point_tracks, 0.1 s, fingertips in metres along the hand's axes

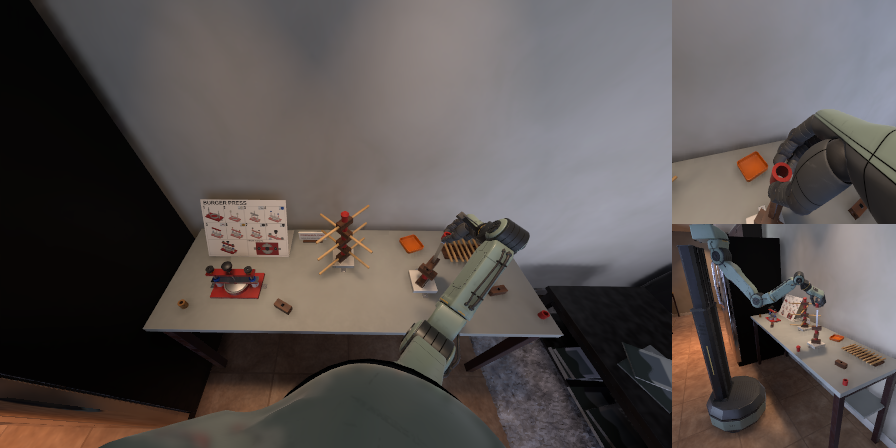R 412 43 823, -35 42 84, 63 -56 54, 21, tips 20 36 149, 31 76 150, 8 76 150, -14 52 67. Base. Head 23 46. Camera 968, 0 -70 -72
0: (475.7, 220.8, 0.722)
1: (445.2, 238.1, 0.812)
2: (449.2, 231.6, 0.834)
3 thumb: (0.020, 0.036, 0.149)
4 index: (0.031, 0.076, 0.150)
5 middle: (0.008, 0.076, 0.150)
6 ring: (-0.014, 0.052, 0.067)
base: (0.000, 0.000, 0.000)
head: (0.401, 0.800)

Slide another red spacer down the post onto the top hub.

0: (475.4, 221.0, 0.723)
1: (445.9, 237.1, 0.817)
2: (448.4, 233.0, 0.831)
3 thumb: (0.020, 0.044, 0.147)
4 index: (0.030, 0.071, 0.149)
5 middle: (0.008, 0.072, 0.148)
